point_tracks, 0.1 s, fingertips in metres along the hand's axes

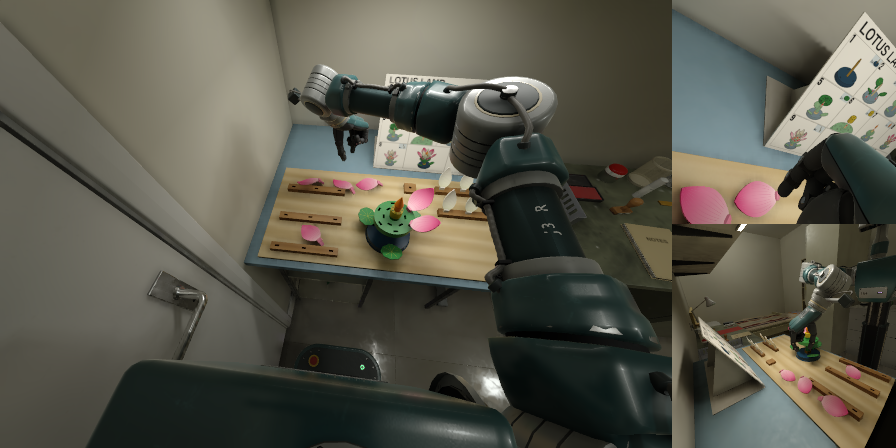R 36 -211 659, 8 66 74, 58 -64 51, 17, tips 15 24 124, 15 70 126, 6 43 74, -10 40 66, -22 39 59. Base. Head 7 58. Camera 618, 0 -53 -85
0: (345.1, 108.8, 0.569)
1: (343.6, 154.5, 0.649)
2: (350.6, 148.4, 0.668)
3 thumb: (0.015, 0.024, 0.124)
4 index: (0.015, 0.070, 0.126)
5 middle: (0.006, 0.043, 0.074)
6 ring: (-0.010, 0.040, 0.066)
7 little: (-0.022, 0.039, 0.059)
base: (0.000, 0.000, 0.000)
head: (0.114, 1.008)

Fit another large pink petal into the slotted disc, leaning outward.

0: (343.2, 126.6, 0.620)
1: (341.5, 166.8, 0.701)
2: (348.0, 160.8, 0.719)
3 thumb: (0.015, 0.023, 0.124)
4 index: (0.015, 0.069, 0.126)
5 middle: (0.006, 0.044, 0.074)
7 little: (-0.021, 0.040, 0.059)
